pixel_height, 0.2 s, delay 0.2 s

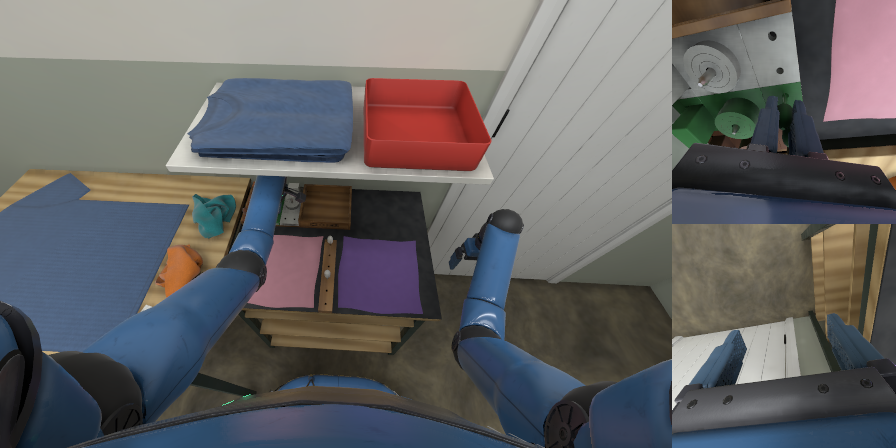R 421 772 392, 0 100 0, -100 0 5, 94. L -214 739 578, -18 98 8, -41 0 -91, 17. Head 3 54. Camera 794, 0 81 58, 100 0 0

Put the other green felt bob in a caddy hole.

R468264023500500500500 L274212053500500500513 E501500
